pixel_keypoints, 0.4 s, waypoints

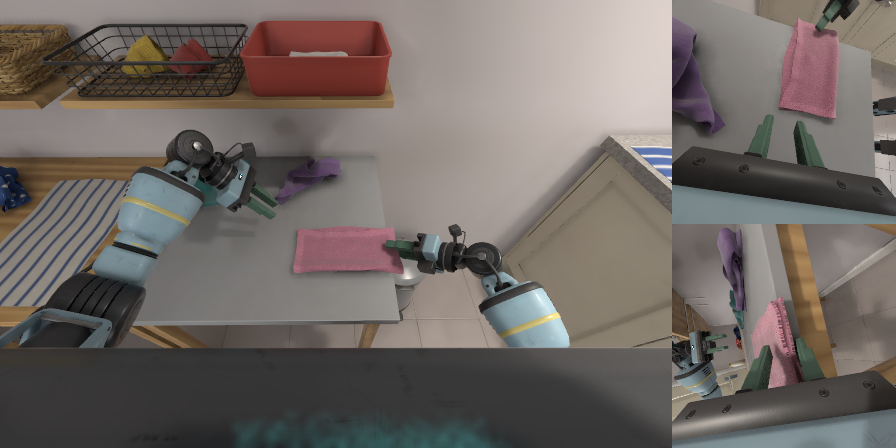R 150 64 678, -79 -8 61, 48 54 69, 34. L -161 -39 641, 62 50 60, 0 77 -64, 30. Base. Head 0 52. Camera 581, 0 -62 -79

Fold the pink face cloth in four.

R606543491556526497560538485 L392431500
